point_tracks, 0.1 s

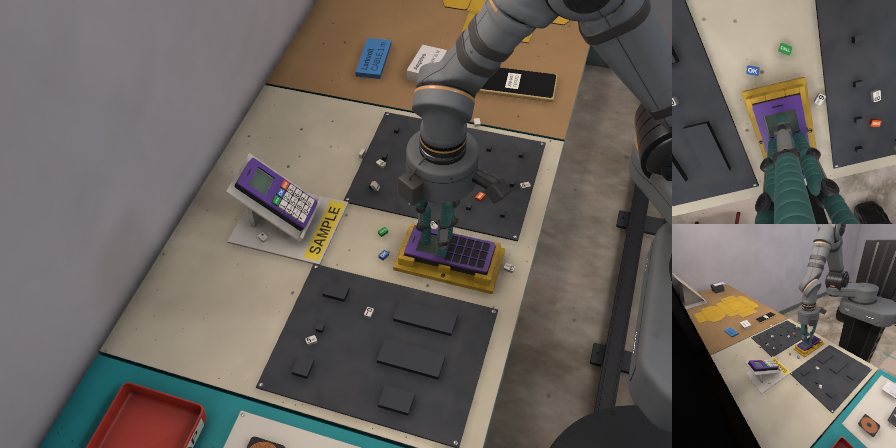R 159 24 1284, 6 64 76, -17 -75 64, 24. Camera 1830, -7 -65 -76
0: (439.8, 186.1, 1.192)
1: (440.9, 249.1, 1.270)
2: (433.8, 227.8, 1.298)

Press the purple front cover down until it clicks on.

0: (439.3, 193.3, 1.204)
1: (440.6, 255.4, 1.281)
2: (433.6, 234.2, 1.310)
